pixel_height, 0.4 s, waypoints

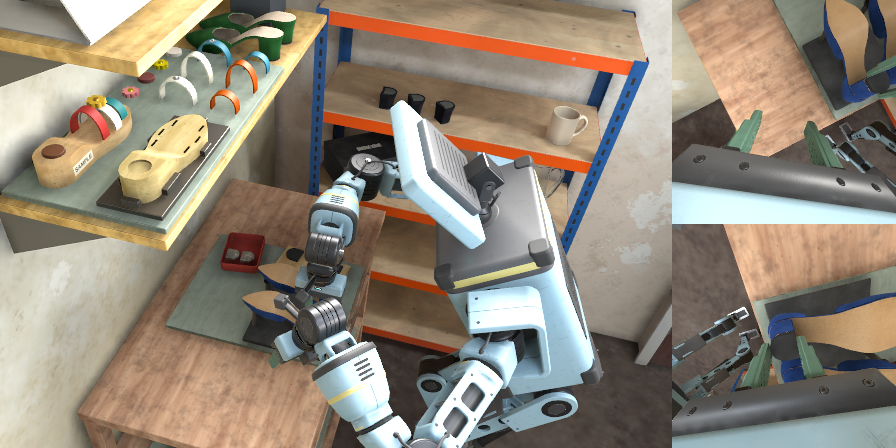R 31 1143 984, 0 100 0, -97 0 26, 36. L -35 1080 802, -32 91 27, 81 10 58, 60. Base. Camera 1283, 4 66 75, 100 -6 0

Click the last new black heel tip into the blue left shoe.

R318310141500500500517 L287355204 B500500500
